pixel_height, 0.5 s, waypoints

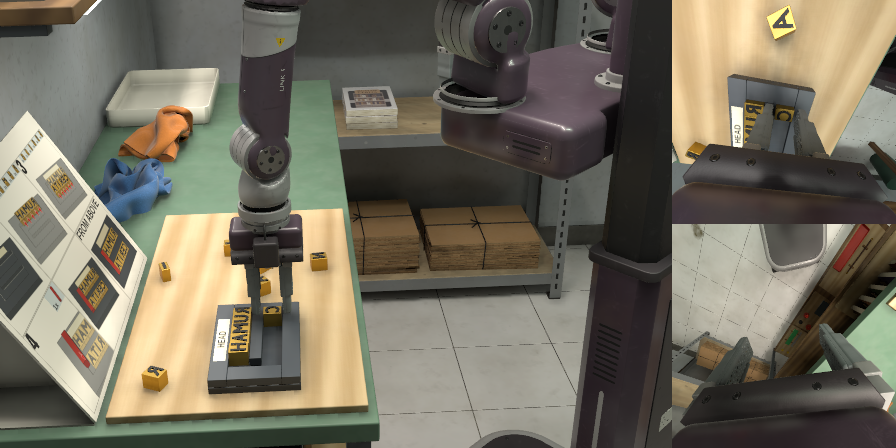R 232 475 1579, 0 100 0, -73 0 -69, 94. L -102 618 1022, 1 100 0, 100 -1 4, 31. Base. Camera 675, -1 44 90, 100 2 0

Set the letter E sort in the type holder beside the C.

R464078200500500500500 L264261082500544500509 B500500500
